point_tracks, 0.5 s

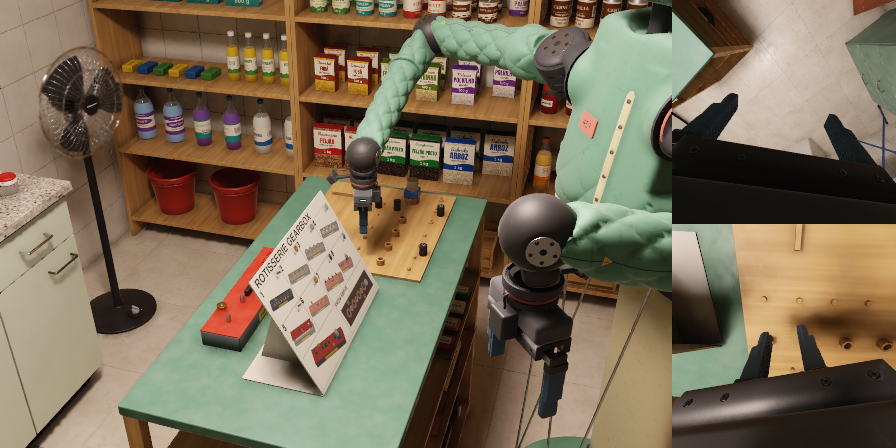R 74 3 2043, 2 86 50, 7 -50 86, 33. L 232 190 954, 3 86 50, 33 47 -82, 110. Base. Camera 1135, -3 -86 -50
0: (362.5, 184.4, 1.983)
1: (362.4, 229.2, 2.021)
2: (363.0, 219.3, 2.066)
10: (529.7, 296.2, 0.894)
11: (549.1, 409.0, 0.901)
12: (494.0, 343.4, 1.008)
base: (0.000, 0.000, 0.000)

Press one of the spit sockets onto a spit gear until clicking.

0: (397.1, 184.8, 1.981)
1: (400.1, 229.3, 2.020)
2: (392.8, 219.9, 2.063)
10: (529.5, 295.8, 0.894)
11: (549.0, 408.6, 0.901)
12: (493.9, 343.1, 1.008)
